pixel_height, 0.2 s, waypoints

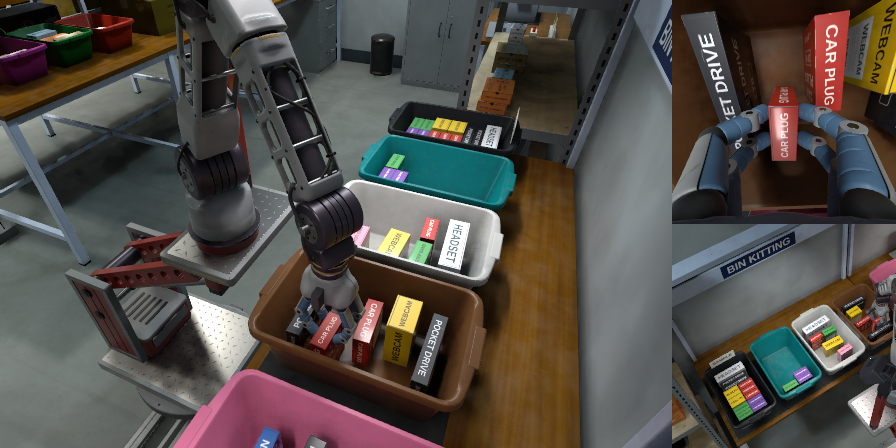R -12 626 465, 0 100 0, 90 0 -44, 28, tips 18 -22 146, 18 22 146, -18 21 146, -18 -22 146. Base. Camera 731, 0 64 77, 100 0 0

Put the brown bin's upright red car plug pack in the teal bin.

R329303165500500500486t500508497i500488497m500487496r500512497 B500500500
